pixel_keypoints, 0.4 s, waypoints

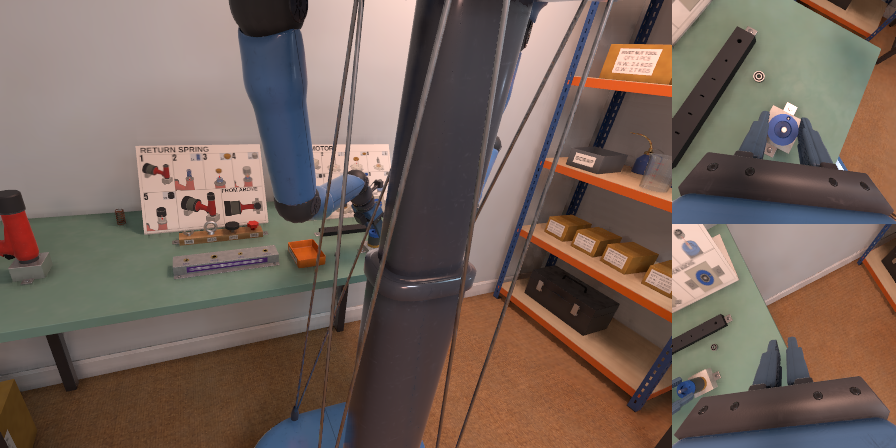R 420 -106 1221, -11 56 82, 99 4 10, 13. L 134 19 1193, 35 63 69, 64 38 -67, 41. Base. Camera 603, 8 -90 -43

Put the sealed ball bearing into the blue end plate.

L528471500547513496530501504 B500500500
